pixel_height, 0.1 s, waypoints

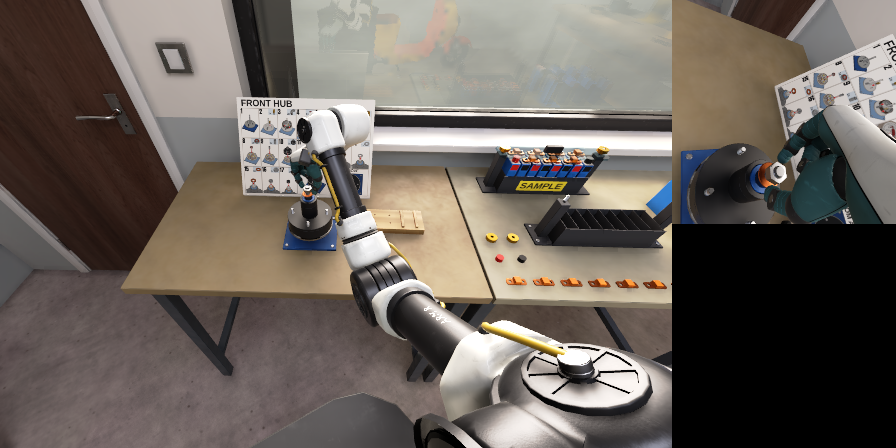R -69 476 576, 0 100 1, -79 0 61, 14, tips 15 26 124, 15 67 125, 7 43 74, -10 40 66, -21 39 60. Base. Head -27 46. Camera 653, 0 73 68, 100 0 0

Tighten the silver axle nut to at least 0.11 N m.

R307186175499498501495t501504500i500497500m500499499r500500500l500500499 B500500500 E499500
